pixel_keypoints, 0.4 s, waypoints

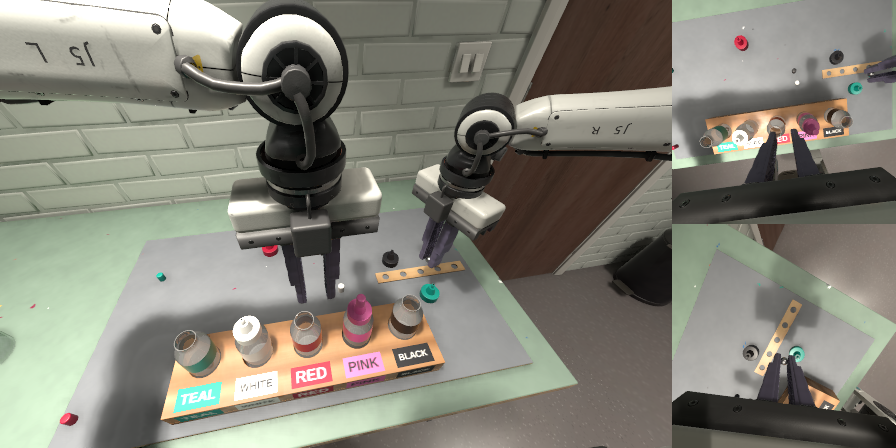R 183 63 501, 0 72 70, 50 60 -62, 12. L -27 85 342, 0 72 70, 98 -12 12, 26. Base. Camera 489, 0 -72 -69

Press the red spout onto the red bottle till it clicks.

R608490139579574204588590210 L383497710422577661392584663 B500500500
